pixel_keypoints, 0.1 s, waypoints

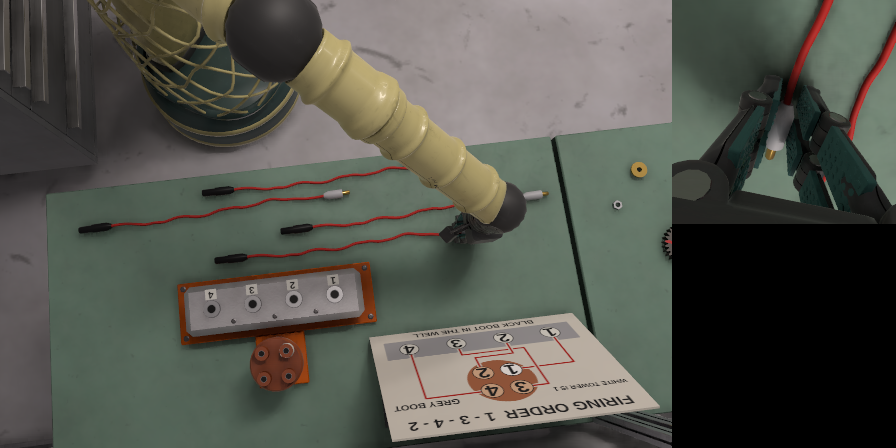R 271 14 1167, -1 18 98, -12 -98 18, 16. Camera 1175, 0 -18 -98

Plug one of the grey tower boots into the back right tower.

R636496474619527475616512474
